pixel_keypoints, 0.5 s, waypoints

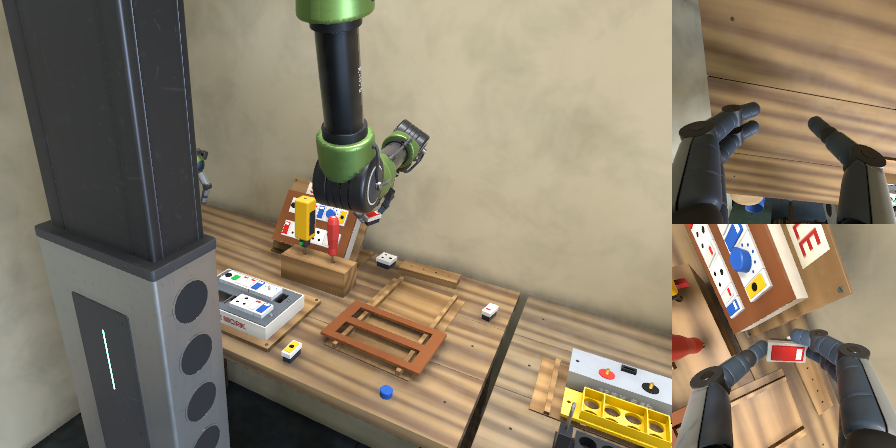R 88 -28 1268, -12 57 81, 72 -52 47, 31, tips 0 -25 144, 12 15 144, -12 30 147. L -434 -82 1481, -3 91 41, 91 20 -36, 53, tips 0 36 146, 12 -34 146, -12 -35 147. Base. Camera 676, 3 -91 -41

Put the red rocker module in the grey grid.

R493393496478435507489426499t500511497i500501500m500483496 L354402501366462502349455499t500500500i500500500m500500500 B500500500
